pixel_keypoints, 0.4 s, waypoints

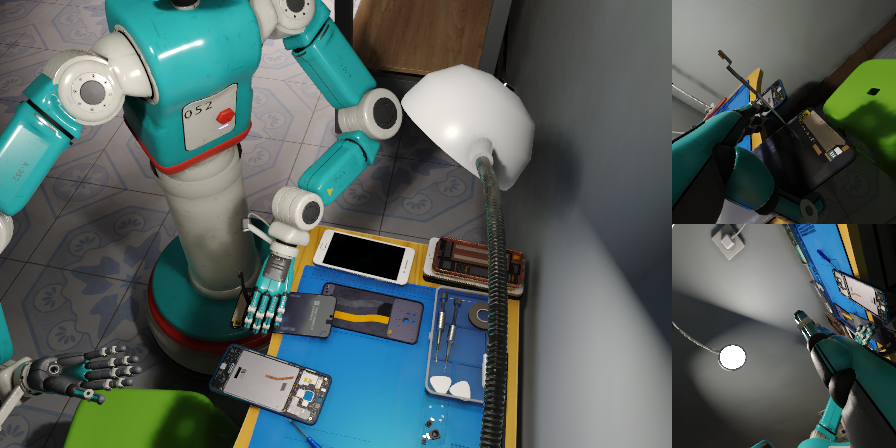R -296 157 666, 46 -57 -68, 88 27 38, 19, tips 37 69 49, 18 95 64, 2 101 68, -12 96 64, -26 80 58. L -117 125 908, -25 73 64, 18 -61 77, 63, tips 10 4 77, 16 -90 69, 3 -84 79, -10 -86 73, -24 -81 57. Camera 782, 0 -64 -77

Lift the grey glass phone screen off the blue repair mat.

R227760500222698499261708501t500500500i500500500m500500500r500500500l500501498 L438536498437589500420646501t500499500i500500500m500500500l500501501
